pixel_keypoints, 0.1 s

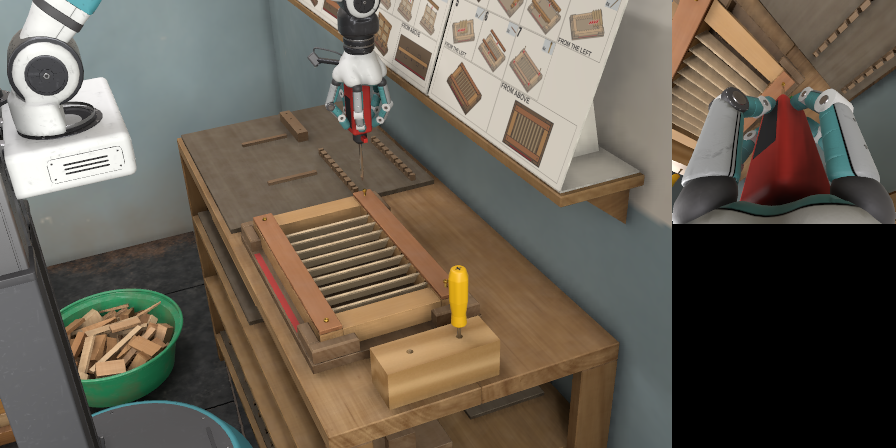R 50 -206 1639, 4 84 54, 98 -13 14, 39, tips 0 -29 145, 27 -12 146, 21 19 145, -6 25 144, -24 -3 144. Base. Camera 882, -8 -86 -50

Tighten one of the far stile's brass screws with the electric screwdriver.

R522265502513351502535347501t500529483i460512472m478471476r516467475l533508476 B500500500
